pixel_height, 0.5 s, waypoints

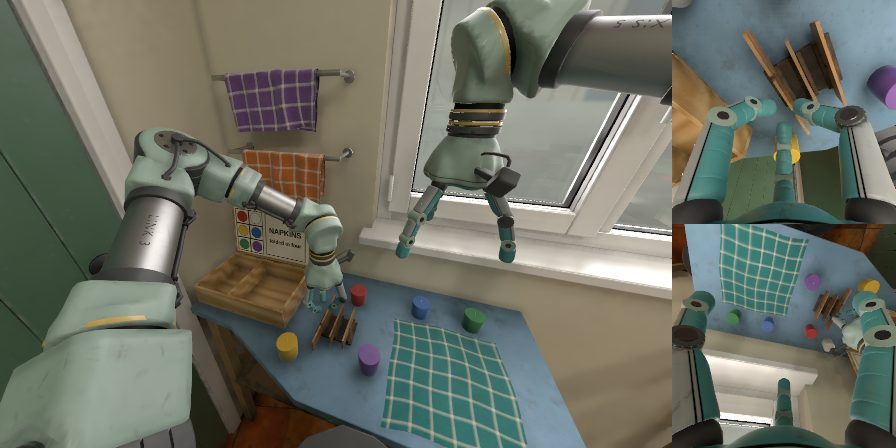R 169 183 301, 0 100 0, -83 0 56, 142, tips 0 -82 147, 71 41 147, -71 41 147. L -31 466 423, 0 100 0, 94 0 -34, 21, tips 0 19 146, 16 -9 146, -16 -9 146. Base. Head 34 28. Camera 550, 0 47 88, 100 0 0

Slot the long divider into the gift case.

R443235367500500500500 L323312045500500500493t500499500i499501500m501501500 B500500500
